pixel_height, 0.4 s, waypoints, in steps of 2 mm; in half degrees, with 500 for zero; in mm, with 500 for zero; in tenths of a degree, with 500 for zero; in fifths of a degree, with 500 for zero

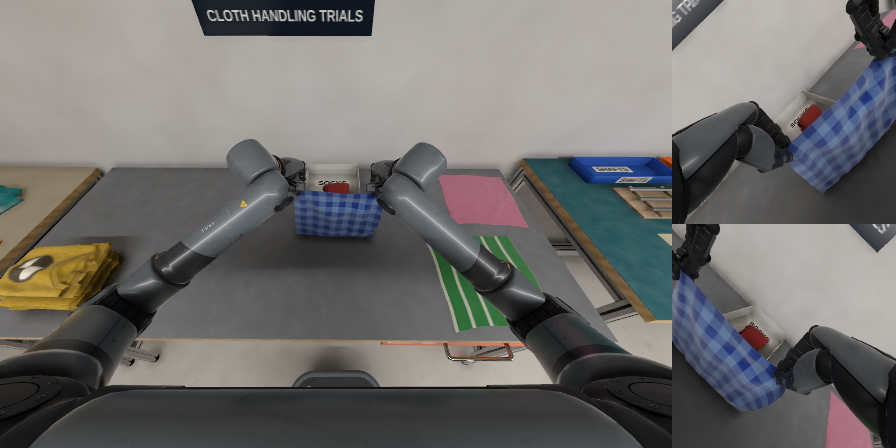R 114 441 455, -2 99 11, -19 -11 98, 0, tips 15 43 123, 24 48 124, 6 50 125, -13 48 121. L -105 439 463, 3 99 12, -27 12 -95, 0, tips 16 -41 123, 24 -51 125, 6 -46 124, -13 -47 121. Base. Head 0 52. Camera 1462, 0 79 62, 100 0 0

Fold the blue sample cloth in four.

R375210495497501499500t507536480i498479488m500487493r500500500 L297208496497499501500t506465481i498525488m500509495r499500500 B500500500 E500500
